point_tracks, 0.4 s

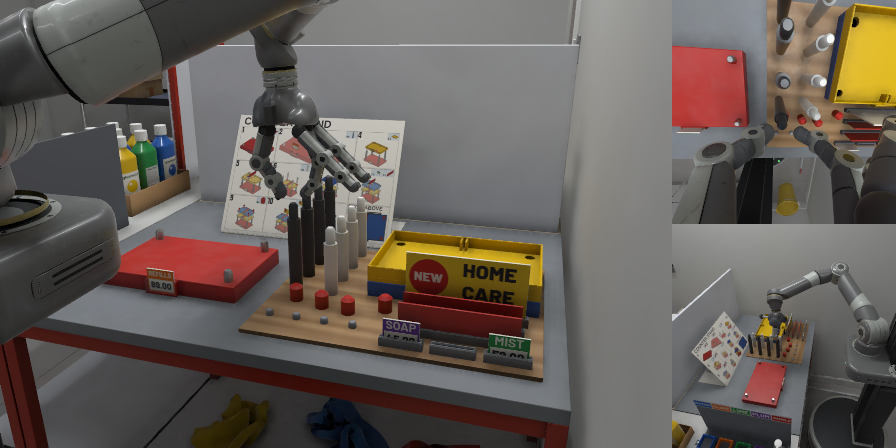R -77 -66 1054, 9 95 31, 94 2 -33, 25, tips 0 -25 176, 30 124 157, 0 23 178, -30 124 158. Base. Camera 491, -1 -94 -33
0: (284.2, 118.6, 1.018)
1: (280.2, 185.8, 1.062)
2: (303.5, 185.8, 1.047)
3: (0.000, -0.025, 0.176)
4: (0.030, 0.124, 0.157)
5: (0.000, 0.023, 0.178)
6: (-0.030, 0.124, 0.158)
base: (0.000, 0.000, 0.000)

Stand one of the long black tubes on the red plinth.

0: (284.9, 133.3, 1.026)
1: (280.8, 199.4, 1.070)
2: (304.1, 199.6, 1.055)
4: (0.030, 0.126, 0.157)
5: (0.000, 0.024, 0.178)
6: (-0.030, 0.125, 0.157)
